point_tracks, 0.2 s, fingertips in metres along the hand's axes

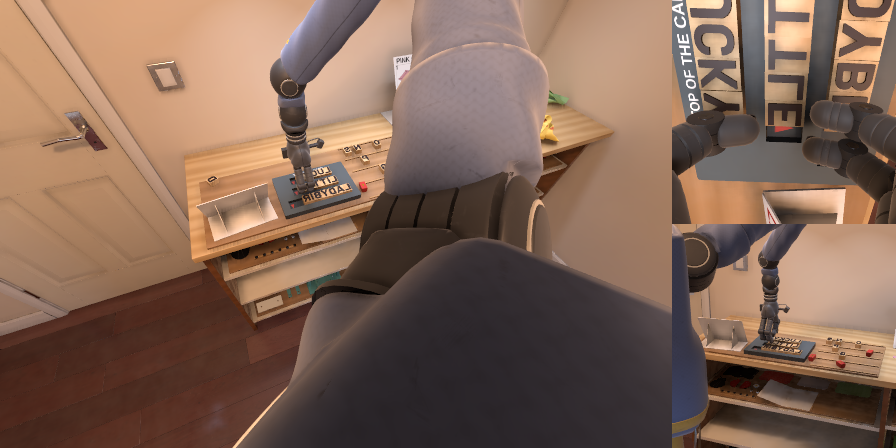R -118 -143 945, -1 62 79, 34 74 -58, 35, tips 0 -30 159, 15 29 161, -15 26 159. Base. Head -59 51. Camera 708, 0 -62 -78
0: (297.5, 153.8, 0.851)
1: (299.0, 176.9, 0.961)
2: (303.2, 187.2, 0.930)
3 thumb: (0.000, -0.030, 0.159)
4 index: (0.015, 0.029, 0.161)
5 middle: (-0.015, 0.026, 0.159)
base: (0.000, 0.000, 0.000)
head: (-1.026, 0.889)

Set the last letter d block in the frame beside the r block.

0: (296.0, 141.5, 0.816)
1: (297.6, 166.7, 0.927)
2: (302.3, 177.6, 0.894)
3 thumb: (0.000, -0.031, 0.159)
4 index: (0.015, 0.030, 0.160)
5 middle: (-0.015, 0.029, 0.160)
head: (-1.024, 0.889)
